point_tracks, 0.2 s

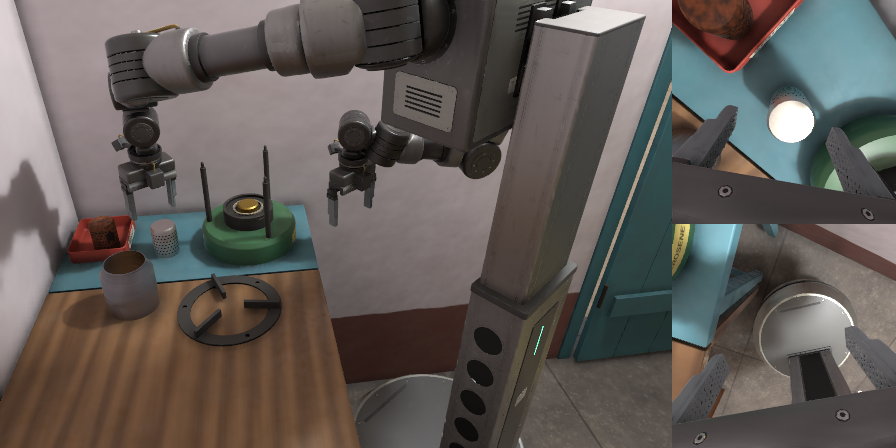R 37 -30 1269, -2 84 54, 71 -37 60, 110. L -420 -38 1210, -9 80 60, 73 -35 58, 85. Base. Camera 756, 2 -84 -54
0: (352.0, 165.5, 1.204)
1: (331.0, 220.4, 1.230)
2: (368.3, 201.0, 1.308)
10: (145.4, 160.9, 1.139)
11: (172.6, 198.8, 1.241)
12: (130.0, 214.1, 1.180)
base: (0.000, 0.000, 0.000)

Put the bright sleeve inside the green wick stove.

0: (352.0, 165.5, 1.204)
1: (331.0, 220.3, 1.230)
2: (368.2, 201.0, 1.308)
10: (150.0, 162.9, 1.152)
11: (179.5, 202.3, 1.248)
12: (137.2, 217.6, 1.188)
